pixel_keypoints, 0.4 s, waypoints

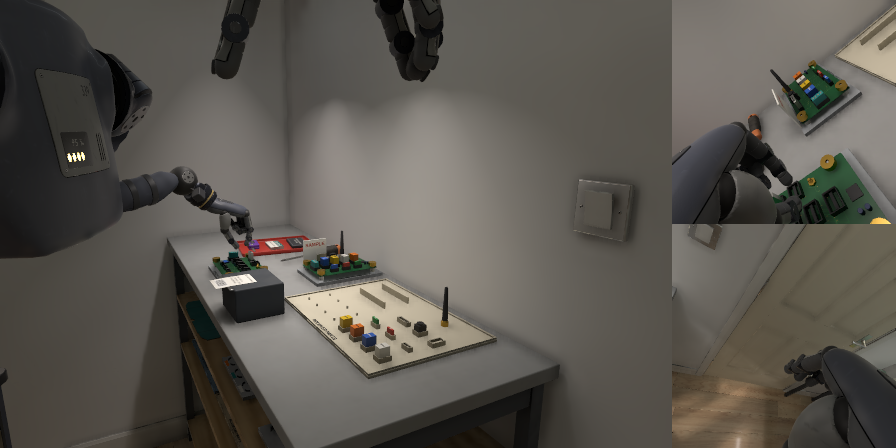R -9 -104 288, 0 98 22, 100 -2 6, 96, tips 15 -12 123, 21 106 124, 4 106 125, -13 107 122, -28 104 102. L -254 51 1230, 16 94 29, -89 26 -36, 4, tips 15 -32 123, 16 -60 125, 6 -43 74, -10 -40 65, -21 -39 59. Base. Camera 414, 0 -98 -21

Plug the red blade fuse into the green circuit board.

R482068501 L418465439421535438433530442t500500501i500498500m500500501r500500501l500500500 B500500500
